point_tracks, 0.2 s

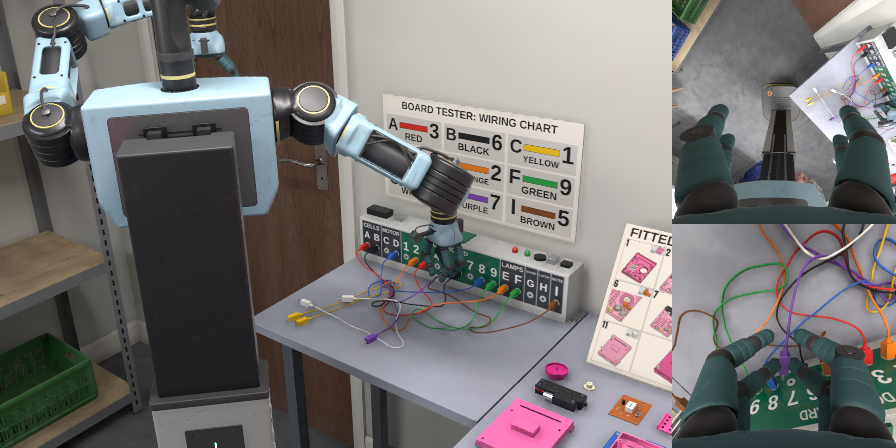R 253 113 1797, 5 91 40, -50 -33 80, 20, tips 18 -18 131, 19 18 131, -19 11 131, -19 -10 130. L -283 -303 1727, 5 91 40, 99 -9 8, 112, tips 19 66 131, 19 -66 131, -19 -66 131, -19 66 131. Base. Camera 936, -5 -91 -40
0: (442.6, 224.2, 1.749)
1: (447.6, 273.9, 1.781)
2: (437.3, 267.6, 1.813)
3: (0.018, -0.018, 0.131)
4: (0.019, 0.018, 0.131)
5: (-0.019, 0.011, 0.131)
6: (-0.019, -0.010, 0.130)
10: (203.5, 35.7, 1.678)
11: (239.1, 87.1, 1.732)
12: (180.6, 91.6, 1.722)
13: (0.019, 0.066, 0.131)
14: (0.019, -0.066, 0.131)
15: (-0.019, -0.066, 0.131)
16: (-0.019, 0.066, 0.131)
base: (0.000, 0.000, 0.000)

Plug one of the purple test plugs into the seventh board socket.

0: (455.1, 224.2, 1.760)
1: (461.7, 272.8, 1.795)
2: (448.1, 268.1, 1.821)
3: (0.018, -0.017, 0.131)
4: (0.019, 0.018, 0.132)
5: (-0.019, -0.028, 0.100)
6: (-0.019, 0.029, 0.100)
10: (203.6, 35.7, 1.679)
11: (239.1, 87.1, 1.732)
12: (180.7, 91.6, 1.722)
